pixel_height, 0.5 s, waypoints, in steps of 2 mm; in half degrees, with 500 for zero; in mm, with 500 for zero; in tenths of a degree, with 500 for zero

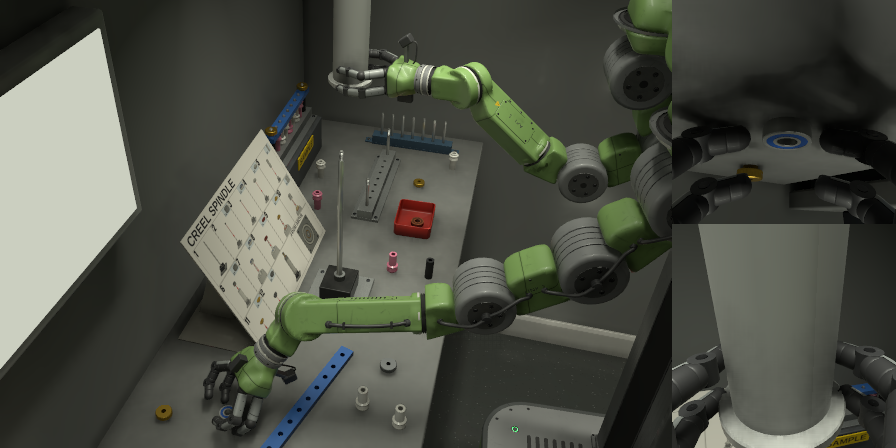R 41 635 1355, -89 9 44, 45 0 90, 65, tips 18 -43 146, 18 39 146, -18 48 146, -18 -51 146. L -204 1039 786, -61 75 -24, 36 0 -93, 43, tips 18 30 131, 18 -29 130, -18 -30 130, -18 30 130. Base. Camera 1812, 1 61 79, 100 -1 0

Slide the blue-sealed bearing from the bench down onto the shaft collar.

R352069589500499500485t500544486i499439470m499436472r499567474 L217413386500500500479t500488500i500512500m500512500r500488500 B501500500
